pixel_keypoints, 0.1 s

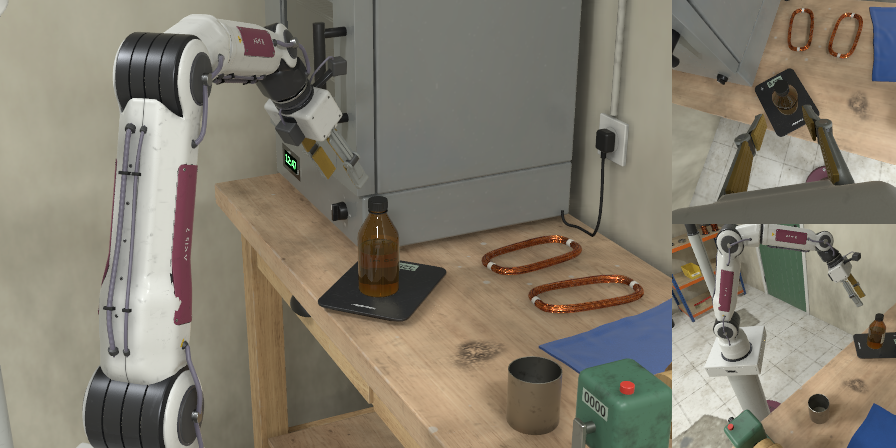R 9 -85 1817, 40 59 70, 74 25 -63, 60. Camera 1780, -2 -92 -39

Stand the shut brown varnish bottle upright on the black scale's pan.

done
